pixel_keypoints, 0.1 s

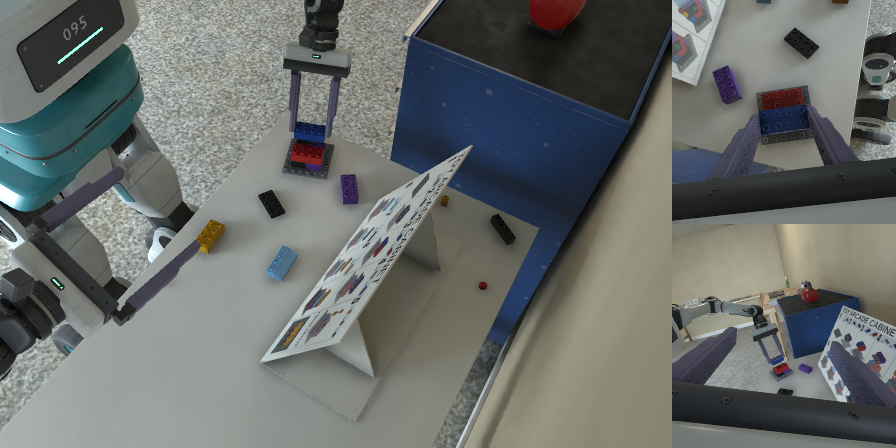R -241 -13 850, 59 -60 53, 72 69 -1, 128. L -52 -199 1343, -12 89 44, -98 -17 8, 63. Base. Camera 1824, 4 -57 -82

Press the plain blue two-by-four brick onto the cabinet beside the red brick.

R244572500 L480275506457356505491364506
